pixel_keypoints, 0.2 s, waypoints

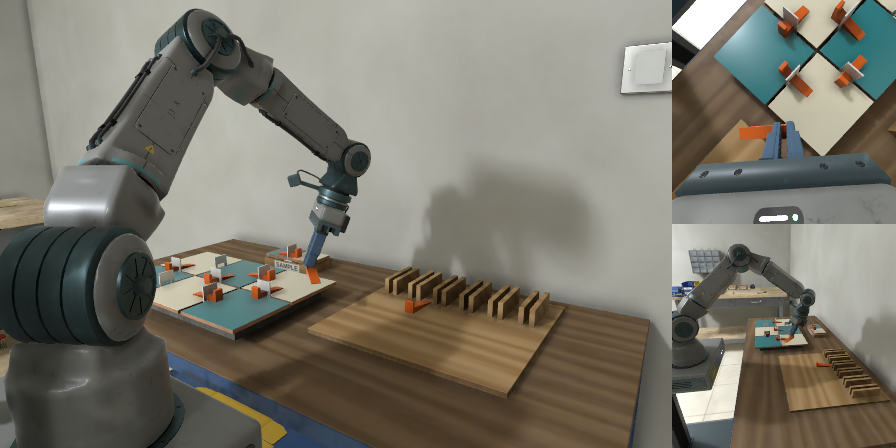R -53 74 940, -35 93 13, -19 -20 96, 7. Base. Camera 1202, -2 -98 -21

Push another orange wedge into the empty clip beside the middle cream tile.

R469465521450547521449544513 B500500500
